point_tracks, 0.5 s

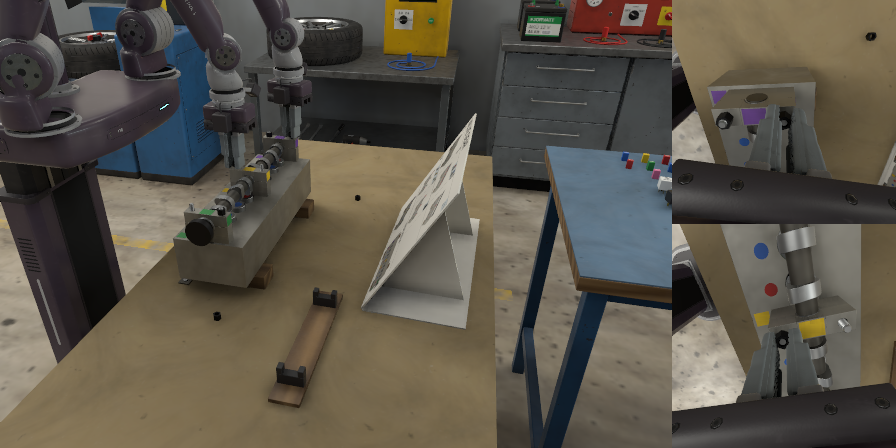R -215 -133 1117, 0 87 49, 96 13 -24, 12. L -108 -225 1278, 0 87 49, 89 23 -40, 12. Base. Camera 627, 0 -87 -49
0: (227.7, 104.5, 1.059)
1: (226.6, 159.4, 1.121)
2: (240.5, 160.9, 1.114)
10: (288.2, 80.5, 1.220)
11: (296.0, 131.3, 1.272)
12: (284.7, 129.2, 1.285)
base: (0.000, 0.000, 0.000)

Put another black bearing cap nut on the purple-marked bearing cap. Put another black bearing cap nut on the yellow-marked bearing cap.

0: (226.7, 104.1, 1.061)
1: (230.4, 158.2, 1.126)
2: (234.9, 161.1, 1.113)
10: (288.6, 80.0, 1.219)
11: (292.1, 131.0, 1.270)
12: (289.0, 128.5, 1.285)
